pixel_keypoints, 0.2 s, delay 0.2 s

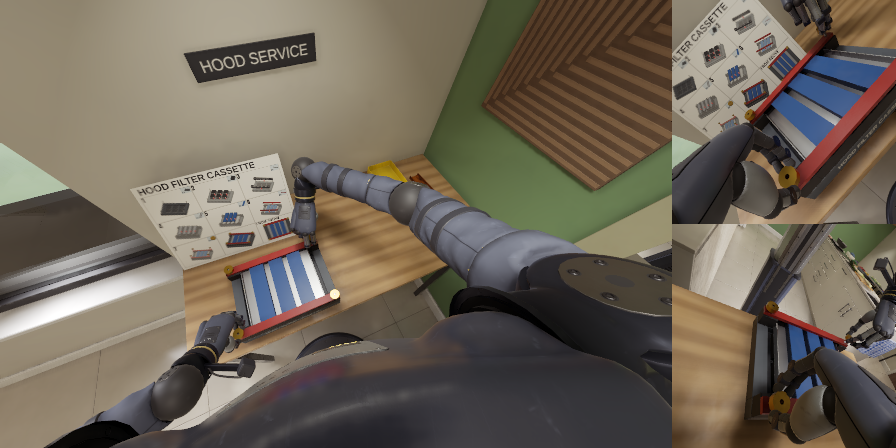R -78 42 737, 0 53 85, -5 85 -53, 20, tips 14 28 125, 24 61 125, 6 64 125, -10 43 56, -22 42 51. L -258 288 588, 0 53 85, 13 84 -53, 20, tips 15 -28 125, 24 -63 126, 7 -64 125, -10 -43 56, -22 -42 51. Base. Head -18 58. Camera 745, 0 -53 -85

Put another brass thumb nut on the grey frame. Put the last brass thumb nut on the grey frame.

R472488502476514497476524507t501511497i499494498m500496499r500499500l500500500 L381652500401669507402654494t501487497i499507498m499505498r500500500l501501501 B500500500 E499500
